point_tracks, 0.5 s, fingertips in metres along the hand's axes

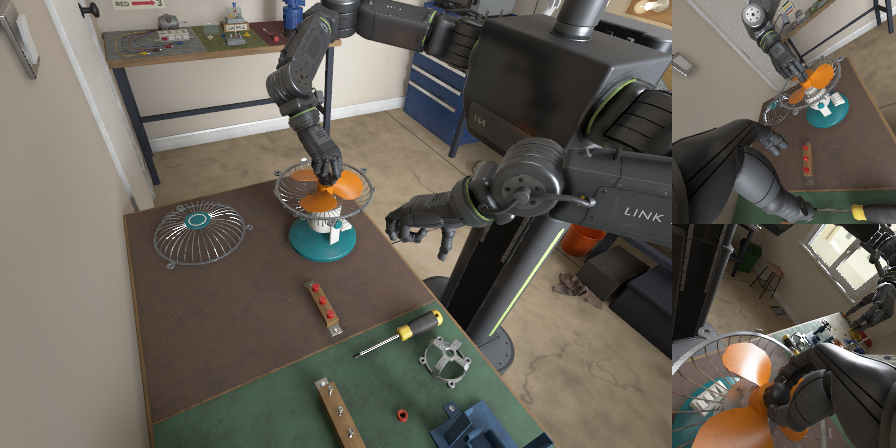R -23 -105 784, -6 72 69, 73 50 -46, 20, tips 11 22 104, 20 55 105, 6 55 105, -8 34 51, -18 33 46. L 129 29 557, -6 73 68, 83 41 -37, 66, tips 13 0 105, 20 -78 106, 5 -78 105, -8 -34 56, -18 -33 50. Base. Camera 651, 6 -73 -68
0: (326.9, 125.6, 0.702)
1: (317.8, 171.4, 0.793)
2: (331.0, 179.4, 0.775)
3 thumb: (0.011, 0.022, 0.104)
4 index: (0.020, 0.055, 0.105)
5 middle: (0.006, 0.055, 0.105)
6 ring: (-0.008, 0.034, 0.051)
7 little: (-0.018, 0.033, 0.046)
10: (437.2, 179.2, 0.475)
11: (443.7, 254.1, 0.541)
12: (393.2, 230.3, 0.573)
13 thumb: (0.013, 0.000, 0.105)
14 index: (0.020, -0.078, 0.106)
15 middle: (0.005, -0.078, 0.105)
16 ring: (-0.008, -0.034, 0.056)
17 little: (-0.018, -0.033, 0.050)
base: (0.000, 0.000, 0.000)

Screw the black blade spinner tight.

0: (326.8, 125.8, 0.703)
1: (326.1, 172.3, 0.794)
2: (323.3, 178.8, 0.776)
3 thumb: (0.013, 0.033, 0.101)
4 index: (0.019, 0.050, 0.104)
5 middle: (0.005, 0.049, 0.103)
6 ring: (-0.008, 0.034, 0.048)
7 little: (-0.018, 0.034, 0.044)
10: (437.3, 179.0, 0.475)
11: (443.8, 253.9, 0.541)
12: (393.2, 230.0, 0.573)
13 thumb: (0.013, -0.001, 0.105)
